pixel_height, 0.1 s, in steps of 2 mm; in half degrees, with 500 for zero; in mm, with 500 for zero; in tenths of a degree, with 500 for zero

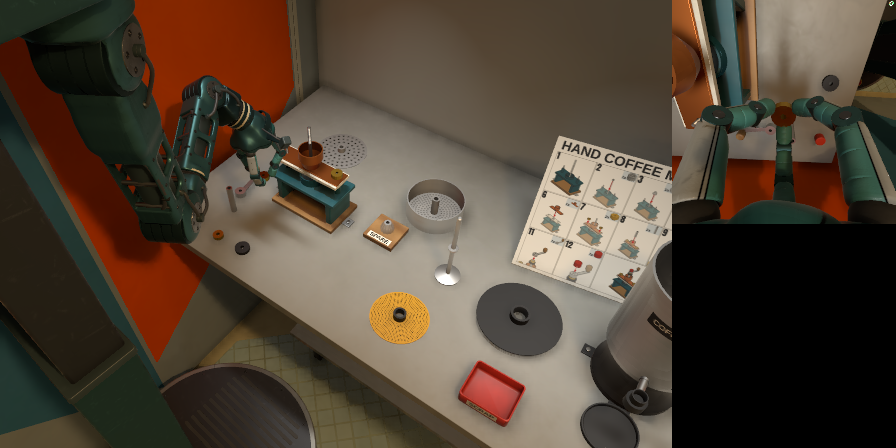R -181 860 904, 9 99 -6, -89 6 -44, 21, tips 0 -19 152, 16 9 152, -16 9 152. Base. Camera 1774, -2 75 66, 100 2 0

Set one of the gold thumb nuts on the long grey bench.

R262197444500515500485t500510495i488493494m514492493 B500500500
